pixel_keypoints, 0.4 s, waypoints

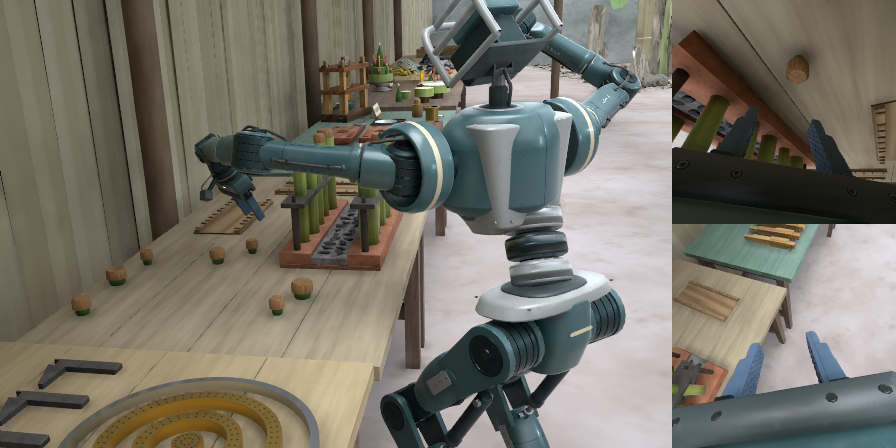R 452 -434 2025, -18 45 87, 93 -21 29, 50. L -214 -29 1805, 43 73 53, -60 -21 77, 58. Base. Camera 1350, -5 -95 -30

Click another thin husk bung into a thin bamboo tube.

R670234500 L390473511406517512422527513 B500500500
